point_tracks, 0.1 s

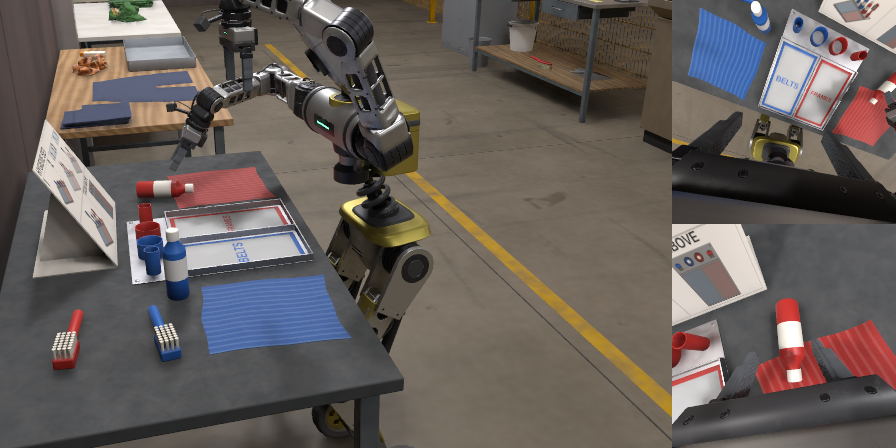R -466 -180 2188, -53 80 26, -14 -39 91, 73. L -219 -324 1706, 0 91 40, -43 -36 83, 110. Base. Camera 1680, 0 -91 -40
0: (194.0, 125.8, 2.156)
1: (173.0, 165.8, 2.146)
2: (174.6, 155.5, 2.230)
10: (234.8, 24.9, 1.657)
11: (228.9, 73.5, 1.760)
12: (247.5, 85.4, 1.652)
base: (0.000, 0.000, 0.000)

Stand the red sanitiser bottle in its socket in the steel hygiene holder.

0: (199.5, 129.9, 2.169)
1: (179.8, 170.3, 2.163)
2: (182.2, 159.6, 2.248)
10: (234.8, 25.0, 1.657)
11: (228.9, 73.5, 1.760)
12: (247.4, 85.5, 1.652)
